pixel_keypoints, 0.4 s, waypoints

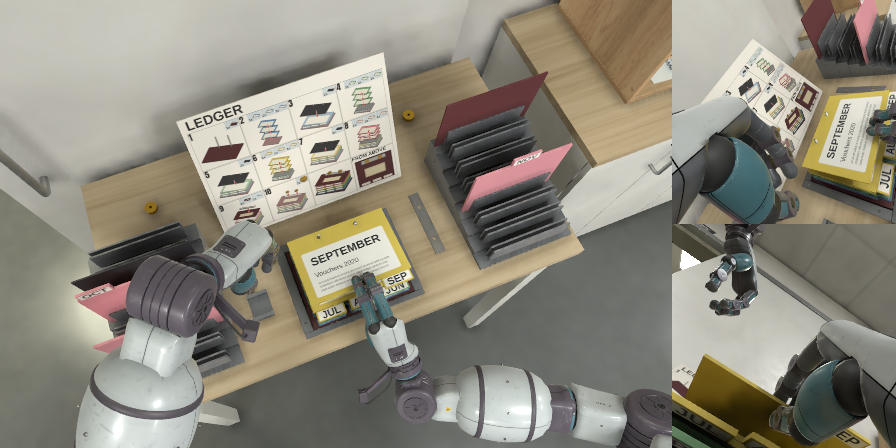R 52 118 1045, -37 -86 36, -4 -37 -93, 0, tips 23 48 153, 31 67 154, 7 67 153. L -134 79 893, 0 38 93, -38 86 -35, 13, tips 22 -41 153, 34 -74 154, 9 -75 154. Base. Camera 1114, -1 -38 -93

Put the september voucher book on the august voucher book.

R550675504525591503525587504t504533485i498482491m500488494 L408533499416581500422558498t500500500i499501500m499500500 B500500500
